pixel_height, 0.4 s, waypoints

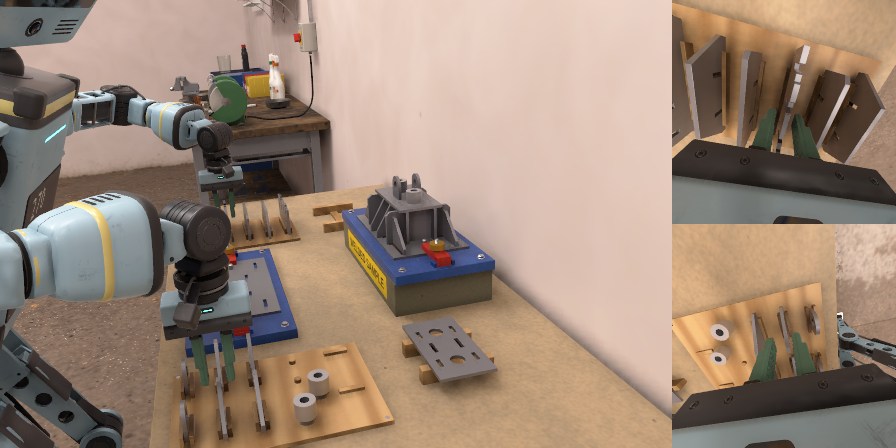R -194 442 676, 0 100 0, -97 0 -23, 23. L -330 473 1480, 0 100 0, -97 0 -23, 24. Base. Camera 536, -2 33 94, 100 7 0

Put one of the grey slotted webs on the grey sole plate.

R216372093 L226215057500500500500 B500500500
